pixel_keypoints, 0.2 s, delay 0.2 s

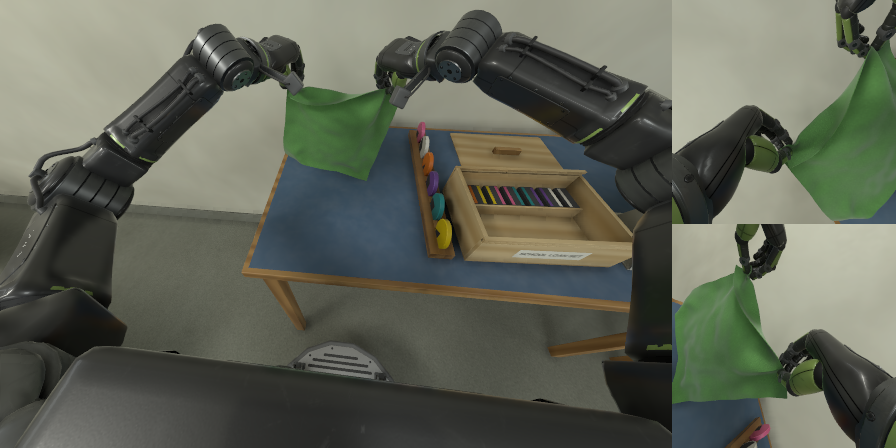R 120 -312 522, 7 3 100, -65 -76 7, 0, tips 14 45 121, 21 56 124, 4 57 124, -12 53 122, -28 55 109. L -97 -331 531, 8 3 100, -41 91 0, 0, tips 15 -41 122, 21 -56 125, 4 -56 125, -12 -51 122, -27 -54 109. Base. Camera 519, 0 -59 -81

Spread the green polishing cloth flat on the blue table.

R561237500t503509496i500493498m500498499r500501500l500501500 Lt502488495i499509497m500504498r500500500l500500500 B500500500
